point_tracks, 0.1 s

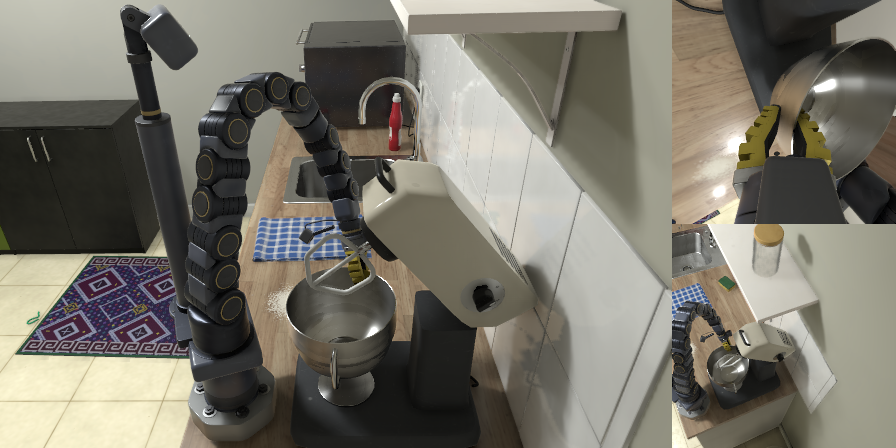R 51 105 1003, 21 97 9, -34 16 -93, 3. Camera 819, -2 -85 -52
0: (347.8, 217.0, 0.993)
1: (362.4, 274.8, 1.013)
2: (358.9, 277.7, 0.992)

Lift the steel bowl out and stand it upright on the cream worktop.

0: (349.8, 205.5, 1.032)
1: (362.8, 261.9, 1.050)
2: (359.6, 264.0, 1.031)
